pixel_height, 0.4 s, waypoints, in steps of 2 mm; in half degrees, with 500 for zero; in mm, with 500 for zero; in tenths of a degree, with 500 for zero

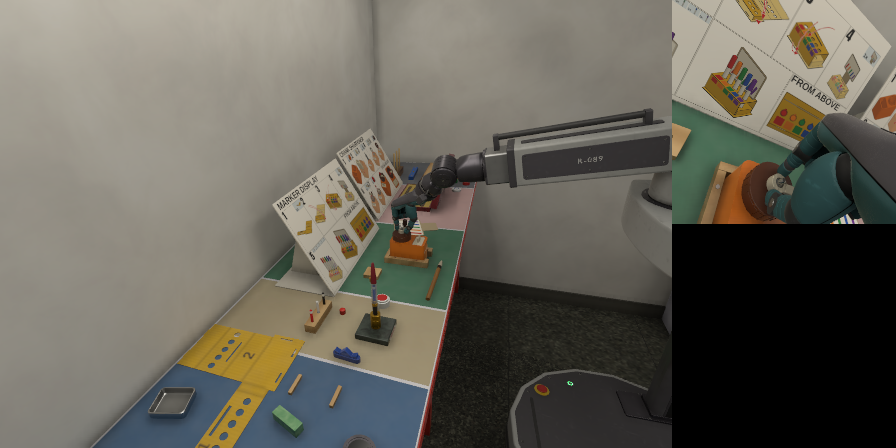R 159 510 994, -4 100 4, -74 -5 68, 0, tips 15 35 122, 15 67 123, 7 32 70, -8 28 65, -17 31 56. Base. Camera 1413, -4 43 90, 100 9 0

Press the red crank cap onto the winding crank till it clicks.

R402227451500500500518t500487500i500508500m500502514r500502508l499501510 B500500500
